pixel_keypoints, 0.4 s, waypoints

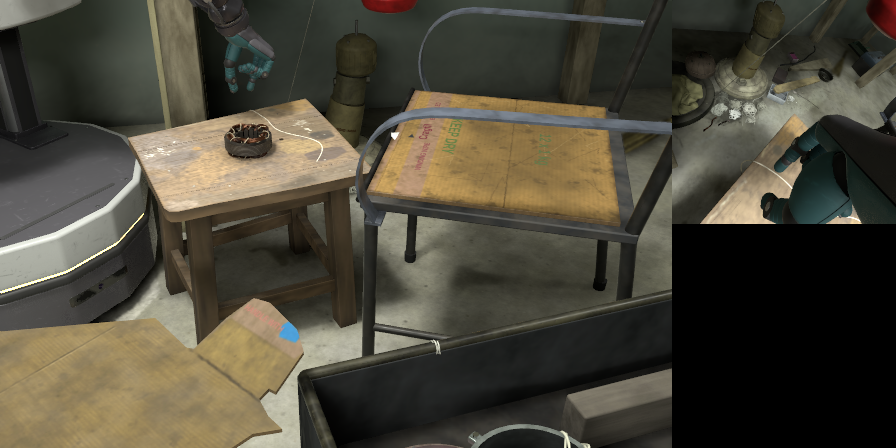R -184 -277 1408, -22 85 47, 76 -15 63, 6, tips 18 27 122, 21 67 123, 5 28 77, -8 26 70, -17 29 63. Camera 939, -1 -85 -53

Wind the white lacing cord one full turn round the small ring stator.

R419214557408300543415302538t500500500i500500500m500500498r500500498l501500501
